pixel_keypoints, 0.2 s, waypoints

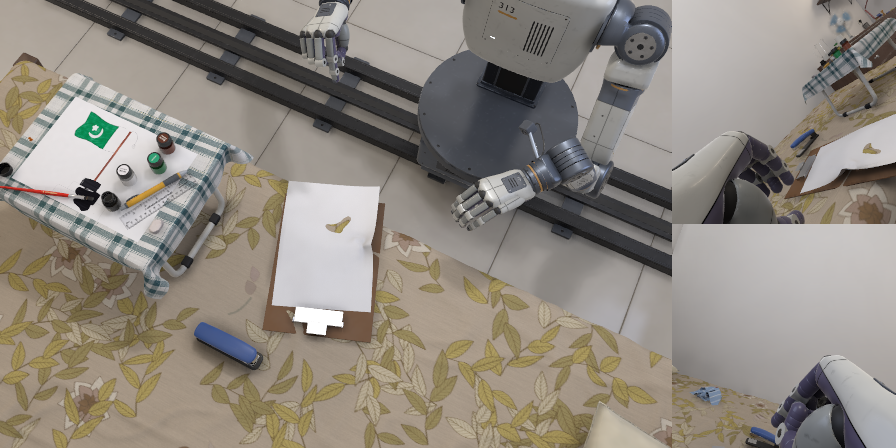R -2 -280 1249, 8 96 27, -42 28 -87, 0, tips 21 44 80, 17 48 124, 6 44 75, -10 40 66, -22 39 60. L 259 -25 1333, -54 53 65, 75 -5 66, 26, tips 15 -26 124, 21 -67 125, 4 -67 125, -12 -68 121, -28 -69 109. Camera 1876, -2 -39 -92

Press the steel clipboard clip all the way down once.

R494219497509315496505317496t500500500i500500500m500500500r500500500l500500500 L672425494639475497623478495t500500500i500499500r500501500l500500500
